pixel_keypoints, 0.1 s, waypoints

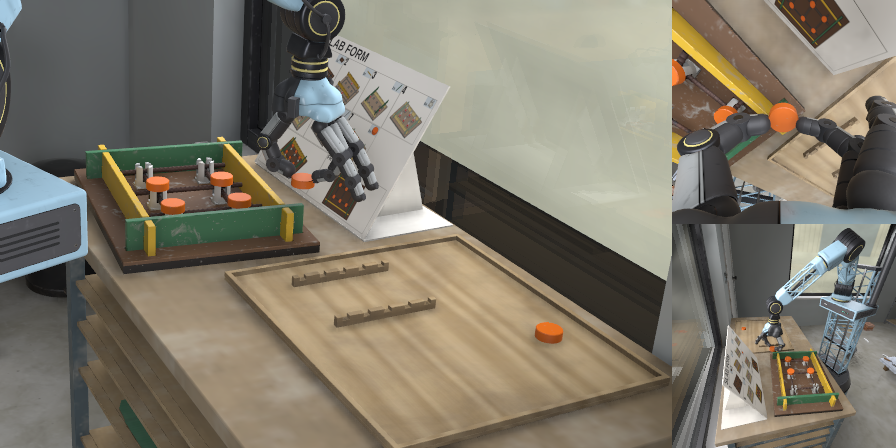R -54 -78 1834, -6 92 38, 92 20 -33, 31, tips 0 -29 158, 30 110 168, 0 25 160, -30 110 168. Camera 1556, 6 -92 -39

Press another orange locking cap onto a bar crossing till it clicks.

R442317512430416511450421513t500511495i500501500m500482492r500499501
